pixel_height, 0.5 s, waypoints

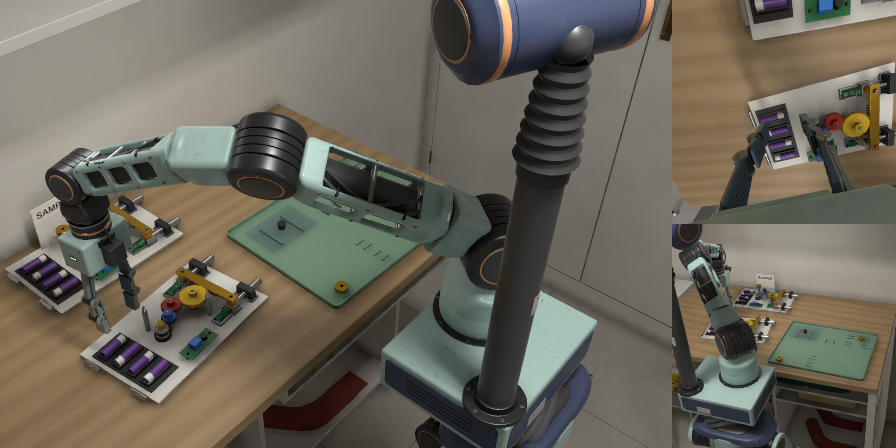R -378 977 937, 4 100 -3, 55 0 83, 56. Base. Camera 1068, 0 64 77, 100 0 0

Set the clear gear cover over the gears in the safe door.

R203246096501500501500 B500500500
